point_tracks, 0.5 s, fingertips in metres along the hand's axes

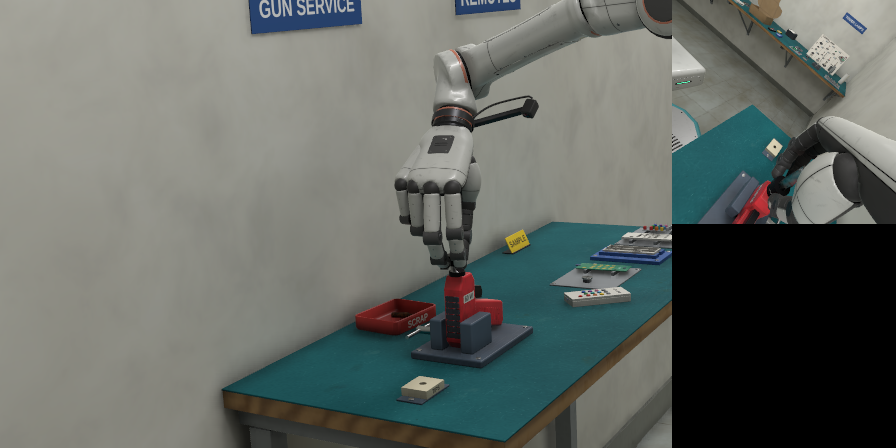R 180 46 1592, 8 98 19, -43 21 -88, 19, tips 21 46 176, 34 86 177, 8 86 176, -14 57 91, -30 56 81. Base. Camera 1305, -7 -98 -20
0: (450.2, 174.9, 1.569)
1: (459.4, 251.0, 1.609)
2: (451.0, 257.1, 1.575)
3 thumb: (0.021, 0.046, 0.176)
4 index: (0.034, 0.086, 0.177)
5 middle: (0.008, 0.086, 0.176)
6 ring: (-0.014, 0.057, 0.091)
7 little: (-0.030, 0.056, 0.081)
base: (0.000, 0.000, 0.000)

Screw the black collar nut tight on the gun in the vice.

0: (450.8, 174.1, 1.567)
1: (462.5, 252.3, 1.594)
2: (448.1, 254.5, 1.587)
3 thumb: (0.024, 0.074, 0.166)
4 index: (0.032, 0.072, 0.173)
5 middle: (0.008, 0.074, 0.172)
6 ring: (-0.015, 0.058, 0.083)
7 little: (-0.030, 0.058, 0.075)
